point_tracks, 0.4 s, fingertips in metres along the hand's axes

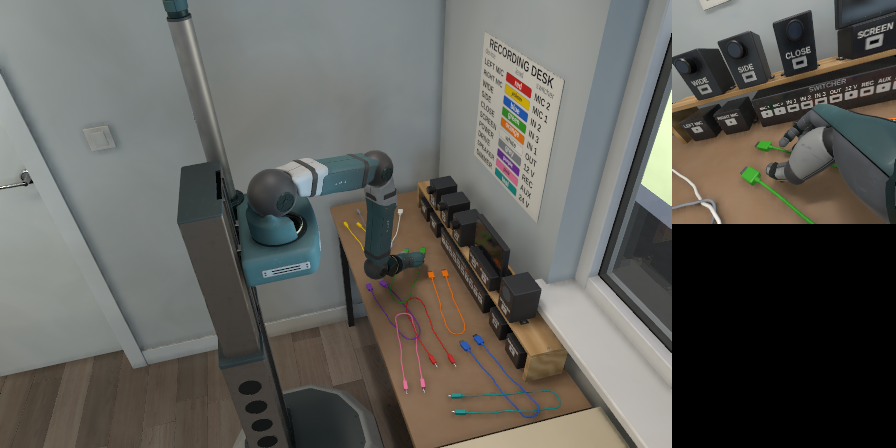R 269 110 1773, 15 -6 99, 99 0 -15, 18, tips 15 24 125, 15 70 125, 7 43 74. Base. Camera 1219, -9 -79 -60
0: (411.2, 258.7, 1.654)
1: (405.8, 254.1, 1.775)
2: (416.6, 254.2, 1.770)
3 thumb: (0.015, 0.024, 0.125)
4 index: (0.015, 0.070, 0.125)
5 middle: (0.007, 0.043, 0.074)
base: (0.000, 0.000, 0.000)

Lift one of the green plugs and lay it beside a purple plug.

0: (410.6, 256.4, 1.679)
1: (404.2, 252.1, 1.801)
2: (414.8, 252.0, 1.796)
